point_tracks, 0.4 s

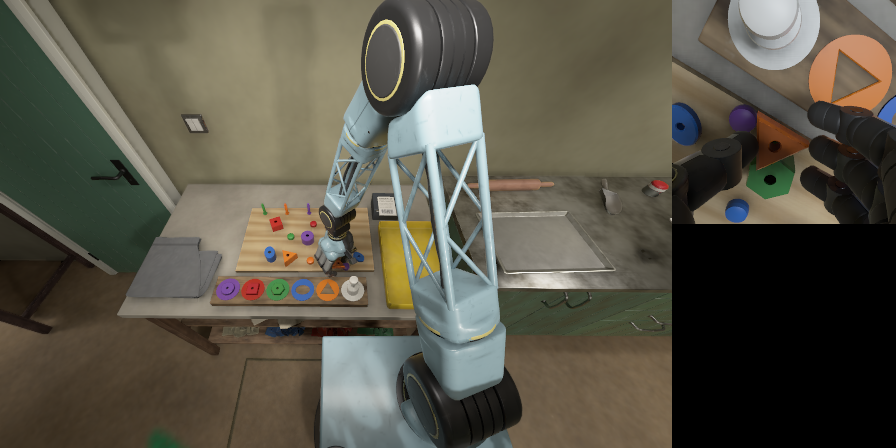R 2 144 939, -1 63 77, -86 39 -33, 40, tips 0 -33 175, 30 27 178, 0 31 179, -30 26 178. Base. Camera 925, 0 -62 -78
0: (335.8, 243.3, 0.846)
1: (342.4, 258.1, 0.949)
2: (328.4, 265.3, 0.929)
3: (0.000, -0.033, 0.175)
4: (0.030, 0.027, 0.178)
5: (0.000, 0.031, 0.179)
6: (-0.030, 0.026, 0.178)
base: (0.000, 0.000, 0.000)

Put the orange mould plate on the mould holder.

0: (324.6, 263.5, 0.807)
1: (330.9, 277.8, 0.907)
2: (319.8, 283.7, 0.892)
3: (0.000, -0.030, 0.175)
5: (0.000, 0.026, 0.177)
